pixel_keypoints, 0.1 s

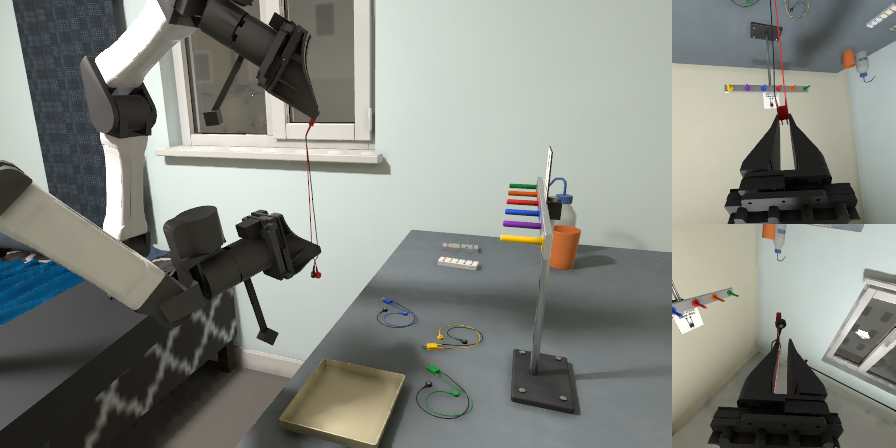R -39 45 758, 72 -39 58, -67 -14 73, 12. L -38 -169 691, 85 51 11, 3 -27 96, 13. Camera 446, -2 -96 -28

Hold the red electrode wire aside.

R416589500 L405267500475331497473333503
